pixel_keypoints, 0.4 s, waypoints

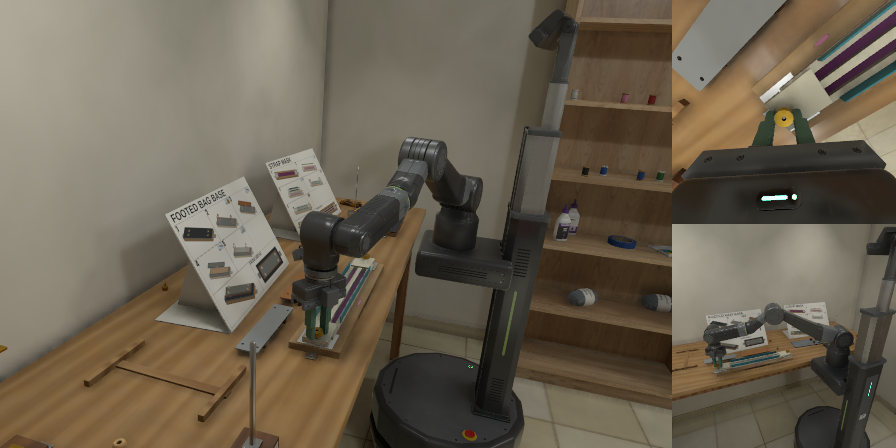R -40 228 979, -6 95 31, 76 -16 63, 26. Base. Camera 571, 6 -95 -31

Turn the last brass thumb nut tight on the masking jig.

R483581500469662495492650505 B500500500
